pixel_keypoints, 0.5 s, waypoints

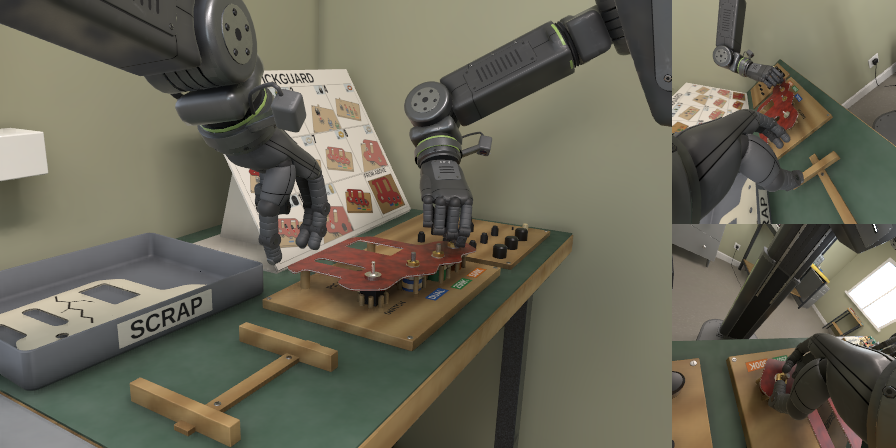R 157 31 809, -1 98 19, 7 19 -98, 5, tips 15 26 90, 15 52 91, 5 36 62, -8 34 55, -18 33 49. L -41 18 556, 0 97 26, -52 22 -82, 40, tips 13 -13 104, 20 -66 105, 6 -65 105, -8 -34 56, -18 -33 50. Base. Camera 273, 1 -96 -26

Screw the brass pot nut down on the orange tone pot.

R626400498621531495611532510t501509496i501491496m500500498r500500498l501500498 L455331500439539504474517497t500500500i500501500m500499500r499500499l500500500 B500500500
